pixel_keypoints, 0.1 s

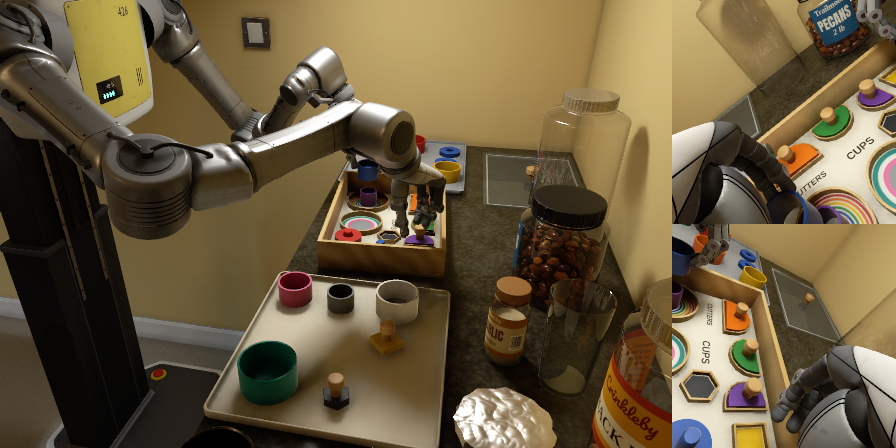R 139 0 987, 1 88 48, 71 -35 62, 35, tips 14 25 134, 26 76 135, 6 77 135, -11 44 72. L 71 -134 1233, 1 87 49, -98 -10 19, 42, tips 14 -21 134, 26 -79 135, 7 -81 135, -11 -45 62. Base. Camera 573, -1 -88 -48

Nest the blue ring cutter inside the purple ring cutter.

R575420461561522467582509460t500500500i500500500m500500500r500500499 L532346493521421492542425493t500494500i500503499m500503499r500500500 B500500500
